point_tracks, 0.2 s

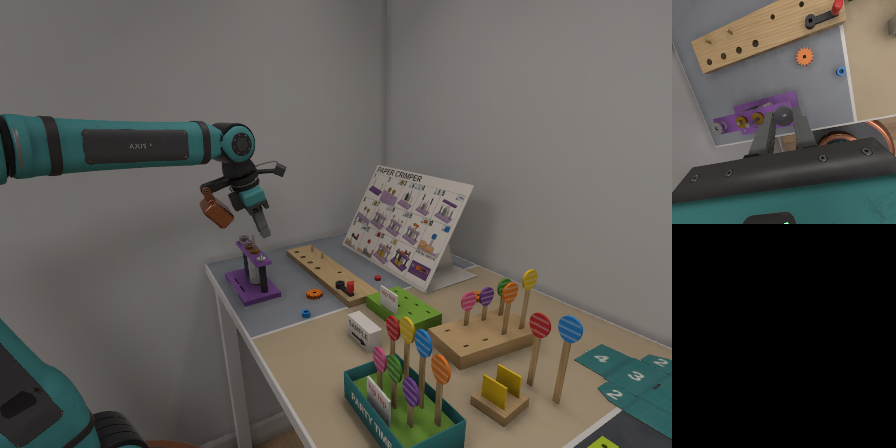R -177 13 927, 22 83 51, 45 38 -81, 24. Base. Camera 1281, -4 -95 -31
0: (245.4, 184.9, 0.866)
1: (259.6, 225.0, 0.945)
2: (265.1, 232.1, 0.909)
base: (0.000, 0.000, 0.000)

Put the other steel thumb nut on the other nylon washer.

0: (240.7, 195.2, 0.885)
1: (254.7, 233.9, 0.963)
2: (259.6, 240.2, 0.932)
